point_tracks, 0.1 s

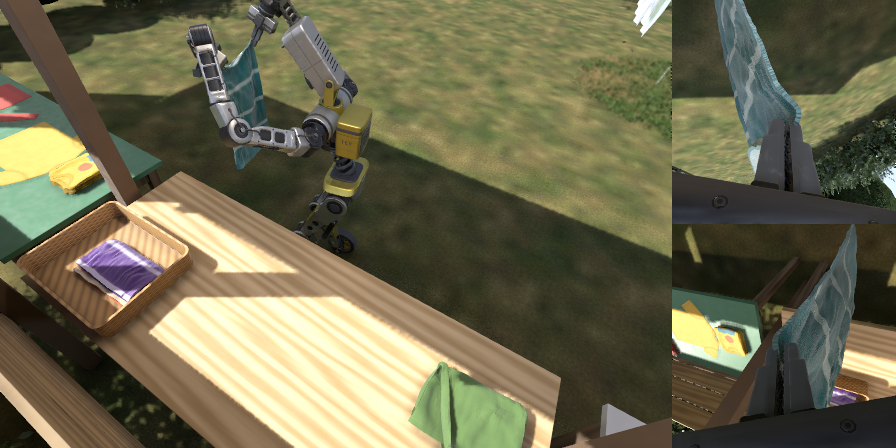R -340 -750 1393, -52 62 58, 82 55 15, 3. L -437 -566 1217, -16 -2 99, -82 -55 -14, 3. Base. Camera 1936, 6 -66 -75
0: (264.3, 12.7, 1.323)
1: (250.2, 39.6, 1.391)
2: (255.0, 43.1, 1.394)
10: (206.8, 49.9, 1.099)
11: (211.2, 64.3, 1.216)
12: (216.7, 68.2, 1.219)
base: (0.000, 0.000, 0.000)

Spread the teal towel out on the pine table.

0: (264.0, 12.7, 1.323)
1: (249.9, 39.6, 1.391)
2: (254.8, 43.2, 1.395)
10: (206.4, 49.9, 1.099)
11: (210.8, 64.2, 1.216)
12: (216.5, 68.3, 1.220)
base: (-0.025, 0.000, 0.001)
